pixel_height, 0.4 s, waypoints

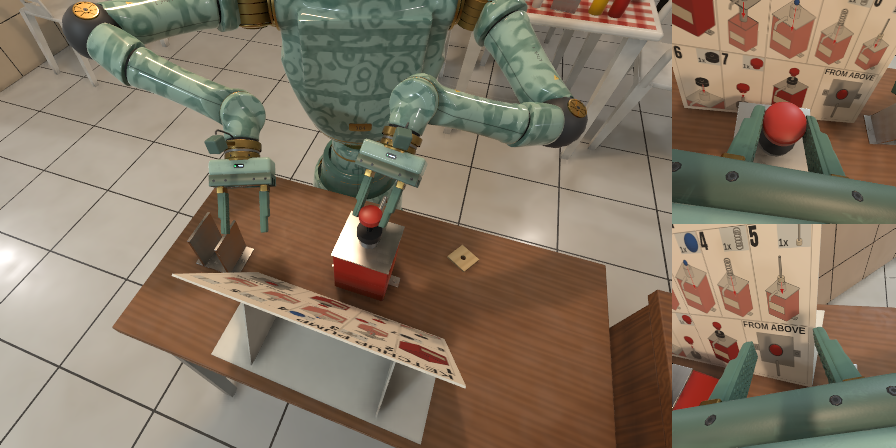R -178 539 380, 3 56 -83, -100 3 -1, 60. L 50 518 386, -37 65 -67, -88 -1 48, 40. Camera 732, -2 81 58, 100 2 0

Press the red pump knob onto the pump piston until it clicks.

R244226193 L370214214500500500520
